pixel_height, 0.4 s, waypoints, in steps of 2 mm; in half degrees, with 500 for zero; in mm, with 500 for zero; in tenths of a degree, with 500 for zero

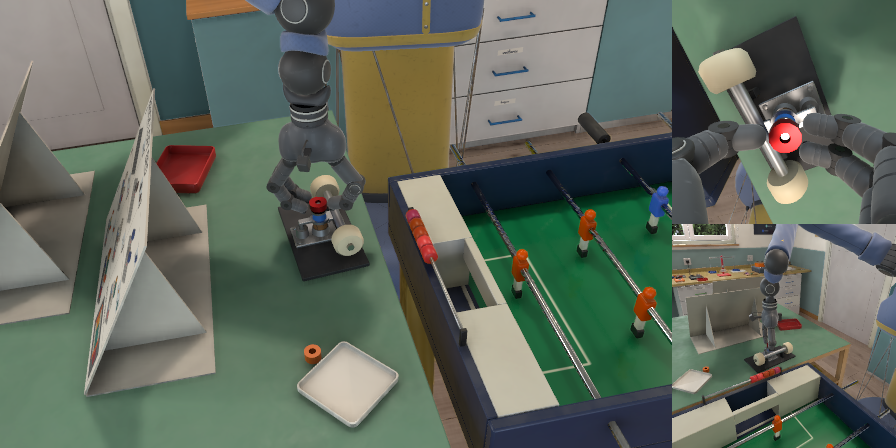R -77 745 951, 0 100 -1, -98 1 21, 32, tips 0 -28 158, 15 27 160, -15 26 160. Base. Camera 1576, -4 64 77, 100 6 0

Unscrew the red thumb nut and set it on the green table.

R317206415500589499499t500500500i500500500m500500500 B500500500
